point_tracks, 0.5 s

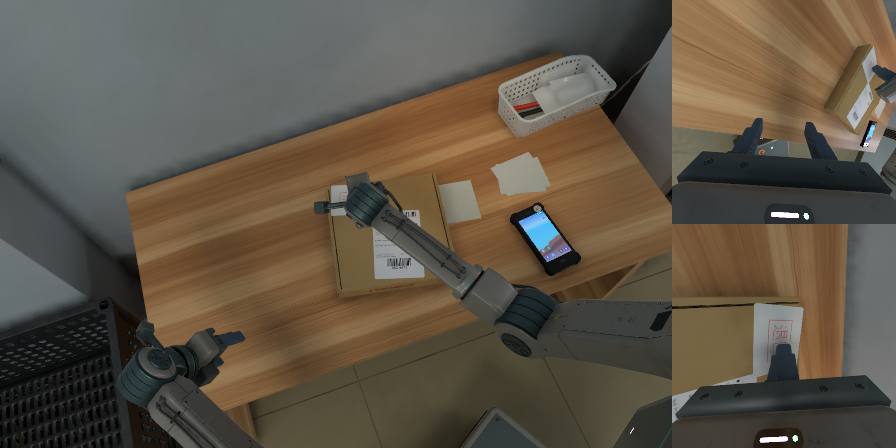R 50 -62 1251, -4 -12 99, -22 -97 -12, 0. L -207 239 1045, 42 1 91, 64 -72 -28, 60. Camera 1904, -9 -45 -89
0: (361.7, 199.9, 1.132)
1: (358.0, 200.2, 1.252)
2: (356.1, 191.7, 1.250)
10: (184.0, 362.4, 0.936)
11: (238.3, 334.6, 1.034)
12: (213.9, 362.1, 1.056)

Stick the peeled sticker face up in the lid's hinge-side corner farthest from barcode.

0: (362.7, 201.3, 1.139)
1: (359.0, 201.5, 1.259)
2: (357.2, 193.0, 1.257)
10: (183.9, 362.3, 0.936)
11: (238.2, 334.6, 1.034)
12: (213.7, 362.1, 1.056)
